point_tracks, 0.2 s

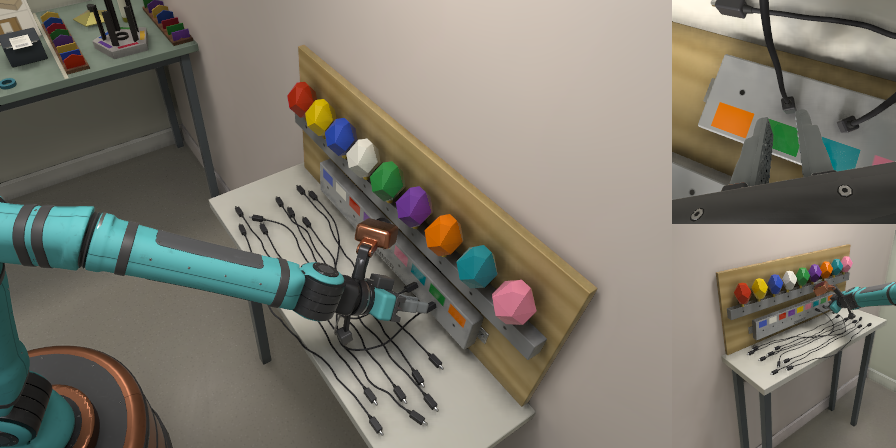R 157 158 1016, 85 18 49, -46 -19 87, 22. Camera 1761, 0 -69 -72
0: (364.8, 296.9, 0.957)
1: (422.0, 307.2, 0.997)
2: (409.1, 300.2, 1.034)

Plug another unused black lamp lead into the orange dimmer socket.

0: (349.1, 297.8, 0.907)
1: (409.4, 311.3, 0.947)
2: (396.6, 303.4, 0.984)
